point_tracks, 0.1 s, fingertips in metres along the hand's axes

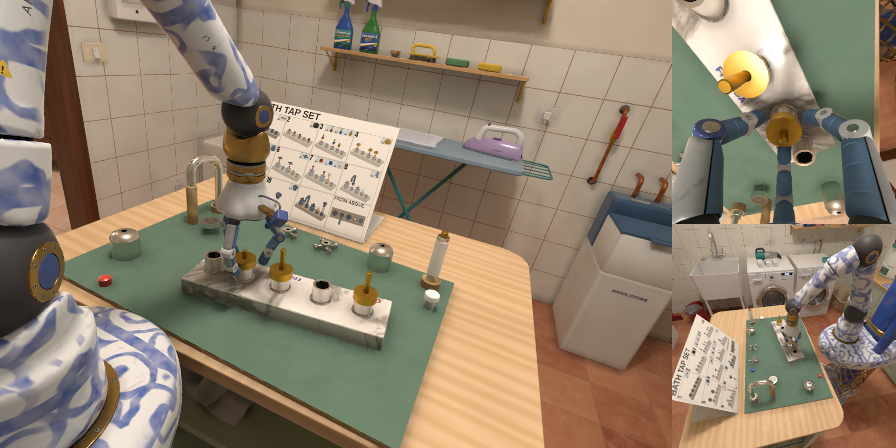R -160 60 651, -12 89 43, -96 1 -29, 47, tips 0 -32 147, 27 16 147, -27 16 146. Base. Camera 440, 13 -89 -44
0: (244.9, 193.9, 0.599)
1: (262.9, 256.8, 0.661)
2: (223.6, 258.0, 0.642)
3 thumb: (0.000, -0.032, 0.147)
4 index: (0.027, 0.016, 0.147)
5 middle: (-0.027, 0.016, 0.146)
base: (0.000, 0.000, 0.000)

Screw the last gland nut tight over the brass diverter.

0: (244.5, 193.9, 0.599)
1: (259.3, 253.4, 0.669)
2: (226.4, 261.5, 0.634)
3 thumb: (0.000, -0.028, 0.147)
4 index: (0.023, 0.014, 0.147)
5 middle: (-0.025, 0.015, 0.147)
